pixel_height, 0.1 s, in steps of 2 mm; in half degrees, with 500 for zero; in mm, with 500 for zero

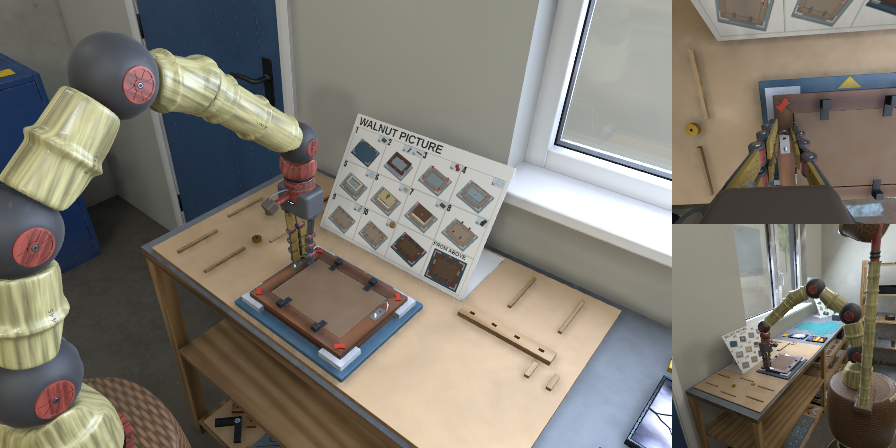R -85 749 934, 0 100 0, 72 0 -69, 19. Camera 1597, -1 58 81, 100 2 0

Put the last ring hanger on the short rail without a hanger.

R303252424500500500515
